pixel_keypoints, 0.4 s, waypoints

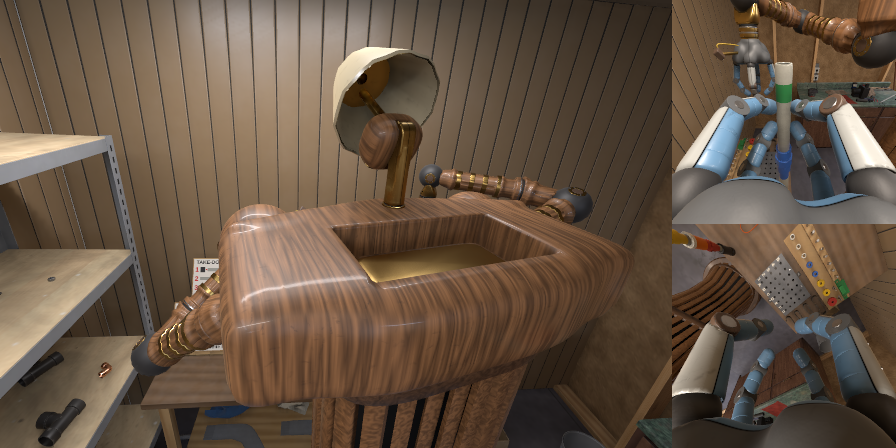R 316 93 1203, -5 92 39, 98 -2 18, 49, tips 0 -34 179, 35 0 179, 0 34 179, -35 0 179. L 32 61 1047, 100 2 9, 10 -37 -92, 31, tips 0 25 179, 25 -1 179, 0 -26 179, -25 0 179. Base. Camera 1127, 5 -92 -39

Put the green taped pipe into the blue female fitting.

R586492499573535500588534499i500500500m500500500r500500500 L473528504509526510508531496t501493497i490505495m496507497r508496496 B500501500
